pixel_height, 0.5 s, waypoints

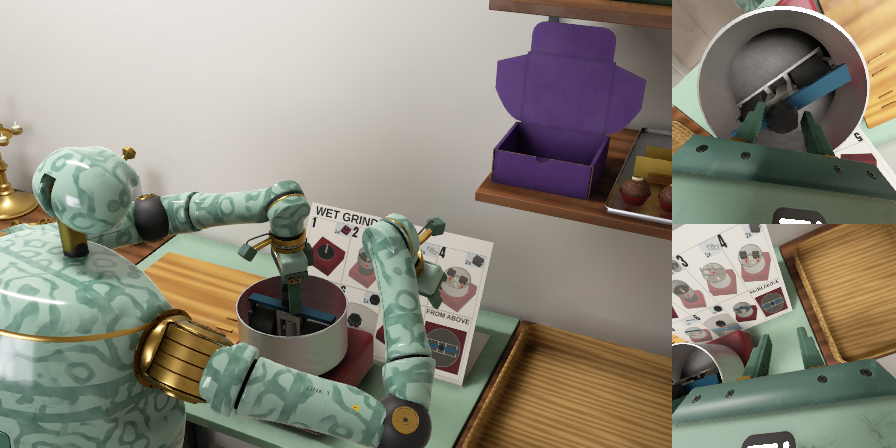R 145 844 1242, 33 82 46, 81 0 -59, 36. L -102 920 1352, 1 100 0, -28 1 96, 50. Base. Camera 1133, -1 49 87, 100 2 0

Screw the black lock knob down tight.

R424296289500499500500 L290298213500496500460 B500500500
